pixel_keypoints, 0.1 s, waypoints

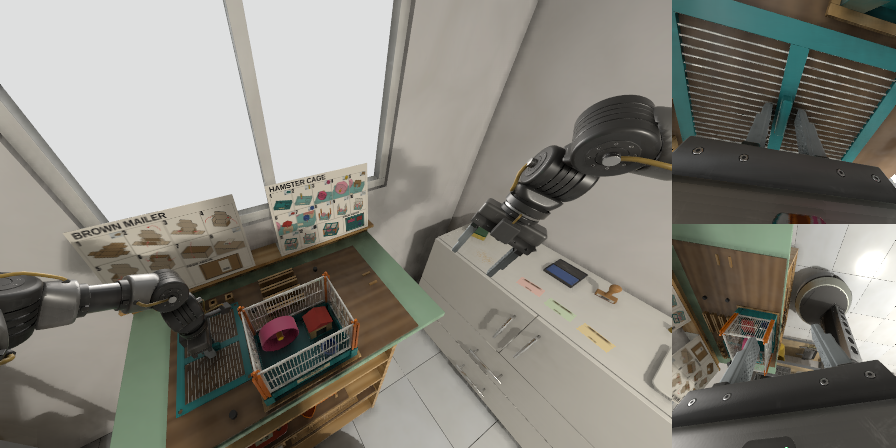R 301 74 499, -31 75 58, 71 59 -38, 70. L -386 382 708, 0 78 63, 46 56 -69, 32. Base. Camera 1618, 0 -78 -63

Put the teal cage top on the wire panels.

R678486501618530501657570501 L359654499375687515374678484 B500500501
